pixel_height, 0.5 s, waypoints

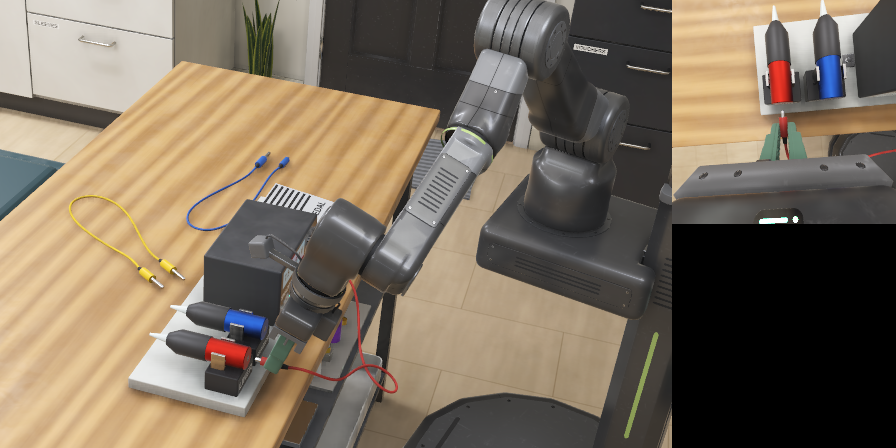R -10 884 1104, -33 94 9, 28 0 96, 10. Base. Camera 962, 4 52 85, 100 -8 0

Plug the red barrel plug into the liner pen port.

R266356076501500499490 B500500500
